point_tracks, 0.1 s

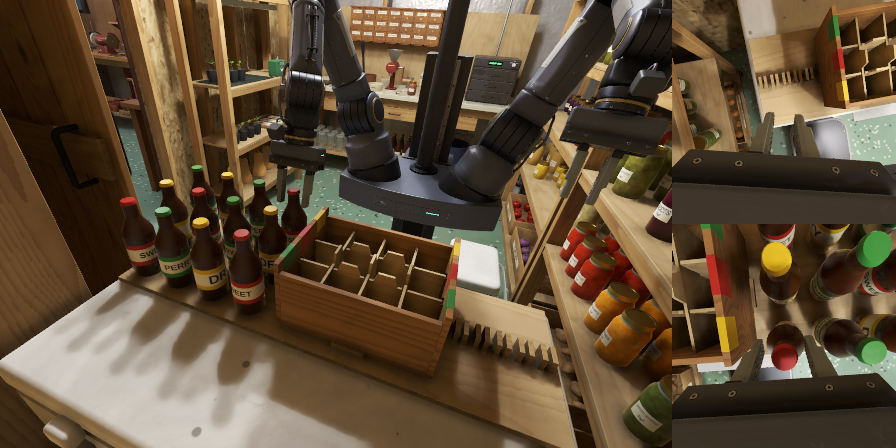R -95 -55 705, -14 94 31, -93 -23 28, 49. L 380 -47 497, -26 93 27, -80 -36 48, 23. Base. Camera 500, 5 -84 -53
0: (297.9, 143.1, 0.669)
1: (306.2, 201.5, 0.696)
2: (278.4, 194.9, 0.715)
10: (615.6, 114.7, 0.465)
11: (562.2, 188.8, 0.507)
12: (594.6, 197.4, 0.486)
base: (0.000, 0.000, 0.000)

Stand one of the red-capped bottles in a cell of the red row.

0: (298.1, 143.1, 0.669)
1: (306.3, 201.5, 0.696)
2: (278.5, 194.8, 0.715)
10: (615.7, 114.8, 0.465)
11: (562.2, 188.8, 0.507)
12: (594.6, 197.4, 0.486)
